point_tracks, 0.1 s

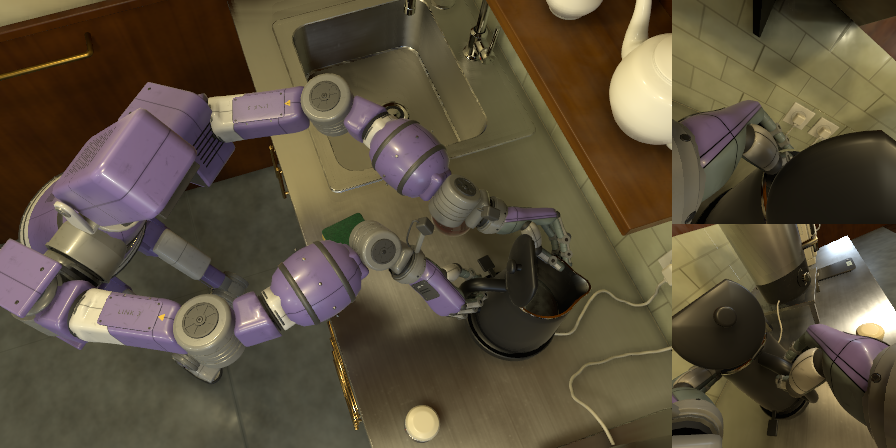R 249 103 1037, 75 -11 66, 32 93 -20, 4, tips 16 40 122, 19 61 124, 4 56 124, -12 69 121. L 395 65 1026, 55 83 7, -80 55 -25, 0, tips 15 -38 123, 21 -49 125, 4 -52 124, -12 -51 121. Camera 1177, -3 -42 -91
0: (433.1, 294.7, 0.958)
1: (474.1, 275.1, 1.039)
2: (479.0, 287.8, 1.034)
3: (0.016, 0.040, 0.122)
4: (0.019, 0.061, 0.124)
5: (0.004, 0.056, 0.124)
6: (-0.012, 0.069, 0.121)
10: (525.5, 202.7, 1.018)
11: (557.6, 263.6, 1.024)
12: (565.7, 257.2, 1.029)
13: (0.015, -0.038, 0.123)
14: (0.021, -0.049, 0.125)
15: (0.004, -0.052, 0.124)
16: (-0.012, -0.051, 0.121)

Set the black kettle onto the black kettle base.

0: (430.3, 295.7, 0.961)
1: (471.8, 276.9, 1.042)
2: (476.0, 287.6, 1.038)
3: (0.016, 0.067, 0.109)
4: (0.020, 0.044, 0.117)
5: (0.004, 0.050, 0.121)
6: (-0.012, 0.062, 0.119)
10: (523.6, 201.9, 1.023)
11: (555.0, 263.1, 1.028)
12: (563.2, 256.8, 1.033)
13: (0.020, -0.071, 0.106)
14: (0.019, -0.030, 0.114)
15: (0.005, -0.044, 0.120)
16: (-0.011, -0.044, 0.117)
